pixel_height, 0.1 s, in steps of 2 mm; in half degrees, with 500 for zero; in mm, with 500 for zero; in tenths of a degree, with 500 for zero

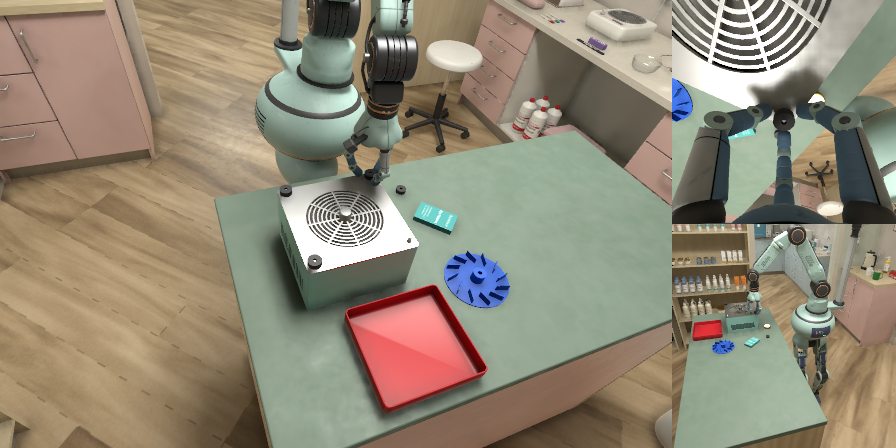R 114 556 664, -1 100 0, -33 0 94, 34, tips 0 -25 147, 21 12 147, -22 13 147. Base. Camera 1560, 5 74 67, 100 -7 0

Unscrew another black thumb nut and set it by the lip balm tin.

R370171502500500500489t500505500i495497500m505497500 B500500500
